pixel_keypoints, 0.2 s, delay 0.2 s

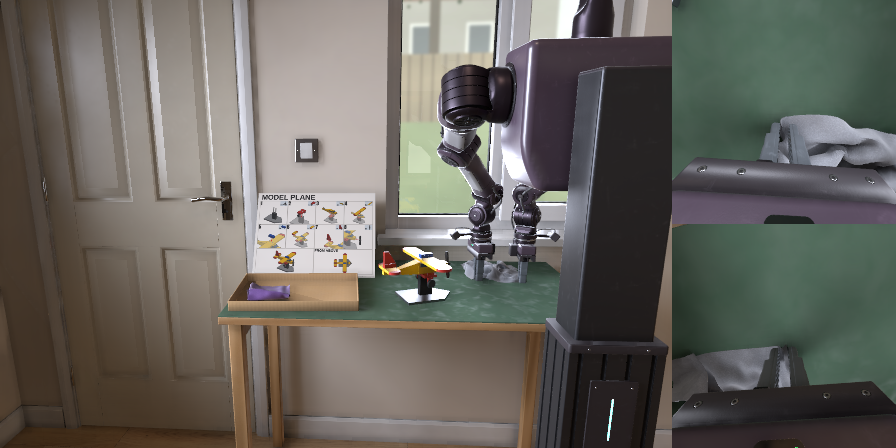R 602 175 1505, 2 97 22, -17 22 -96, 12. L 467 172 1529, 1 98 22, -3 -22 98, 11. Base. Camera 514, -1 -98 -21

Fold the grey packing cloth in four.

R686527500684579496685583503 L642526499639577496641580502 B500500500
